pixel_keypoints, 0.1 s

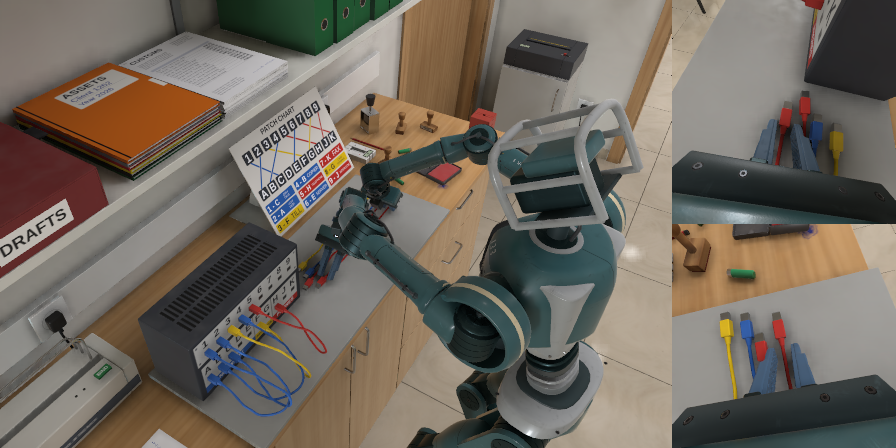R 161 -57 1757, 30 35 89, 84 35 -42, 21. L -26 133 1541, -34 93 10, -84 -35 41, 21. Base. Camera 1150, 0 -75 -66

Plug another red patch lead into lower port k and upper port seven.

R543445502546465502558472502 L504511499 B500500500
